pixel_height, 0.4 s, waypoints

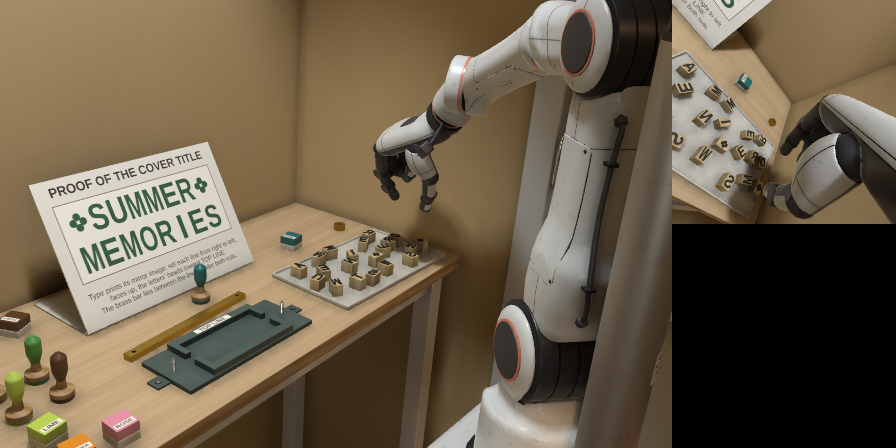R 157 435 1236, 21 93 31, -76 -5 65, 29, tips 21 32 177, 21 101 178, 9 62 105, -14 57 94, -30 55 85. Base. Camera 571, 2 37 93, 100 -5 0

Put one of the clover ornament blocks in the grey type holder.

R408196137499500501501t500500500i500499501m500500500r500499500l500500500 B508491500
